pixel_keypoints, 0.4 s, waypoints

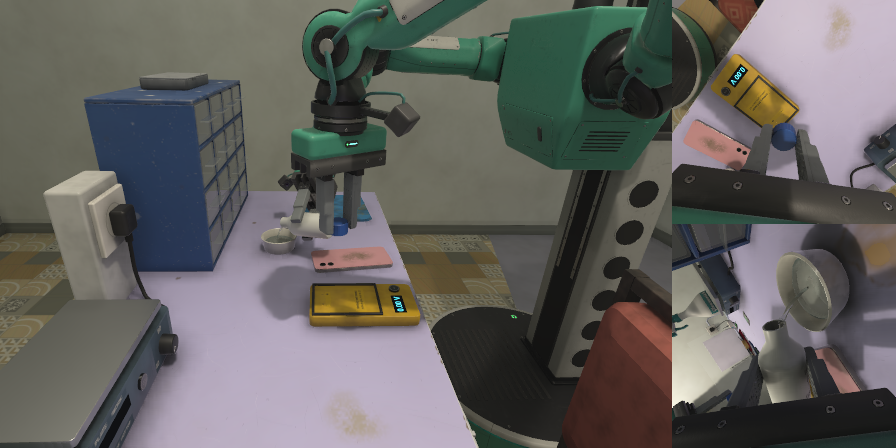R -63 4 745, -19 78 -60, 32 62 72, 45. L 3 -4 513, -2 91 41, -83 21 -51, 27. Camera 375, 3 -91 -41

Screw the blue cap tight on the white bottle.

R484437497464492506471517500 L503357500489499505512490495
